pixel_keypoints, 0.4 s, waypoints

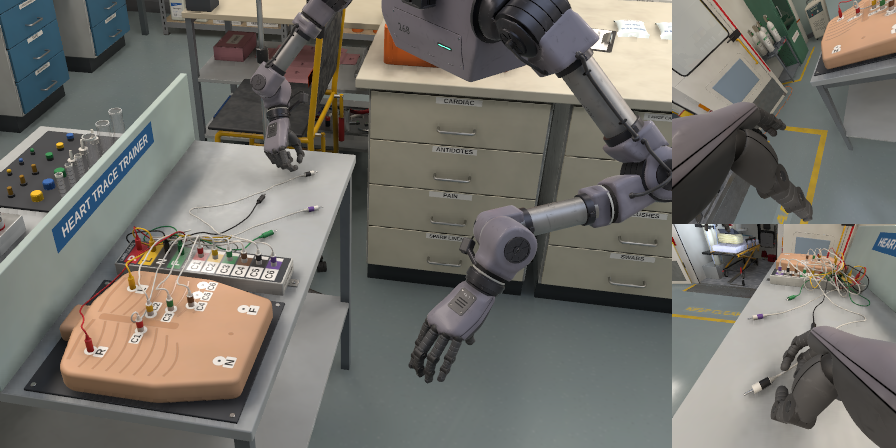R -103 -155 2056, 48 78 40, -40 60 -70, 12, tips 15 28 108, 22 64 110, 5 44 74, -11 40 66, -27 38 59. L 185 219 1291, 1 83 56, 83 -32 46, 96, tips 15 12 123, 26 -105 124, 5 -106 125, -16 -106 122, -40 -102 103. Base. Camera 1044, -1 -83 -56

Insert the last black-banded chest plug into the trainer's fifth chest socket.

R445373488468414501468427497t500500500i500500500m500500500r500500501l500500500 L612608500 B500500500
